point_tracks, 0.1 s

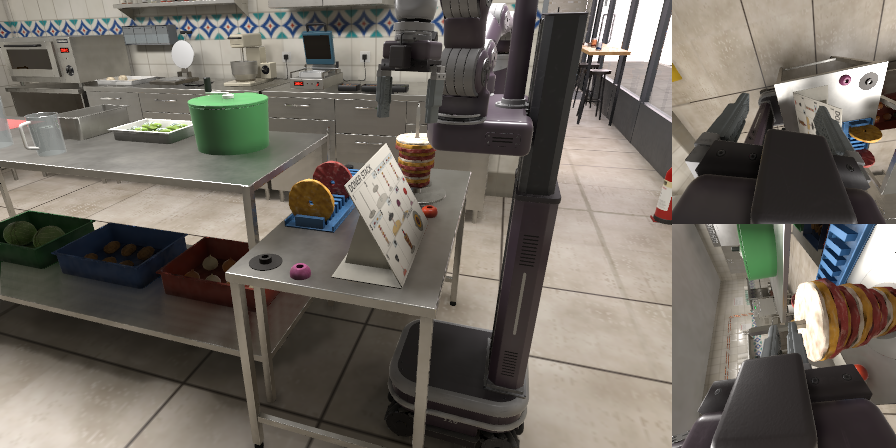R 375 -389 1673, -97 22 5, 21 82 52, 14. L 129 -203 822, -4 94 33, -75 -25 62, 94. Base. Camera 1328, -3 -91 -41
0: (467.2, 111.4, 1.666)
1: (435.0, 114.6, 1.664)
2: (435.8, 123.2, 1.682)
10: (411.6, 42.0, 0.782)
11: (380.4, 109.6, 0.857)
12: (432.9, 115.5, 0.787)
base: (0.000, 0.000, 0.000)

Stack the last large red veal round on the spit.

0: (451.3, 98.4, 1.666)
1: (419.4, 105.7, 1.666)
2: (421.4, 114.2, 1.689)
10: (410.3, 42.1, 0.783)
11: (379.4, 109.7, 0.858)
12: (431.8, 115.5, 0.787)
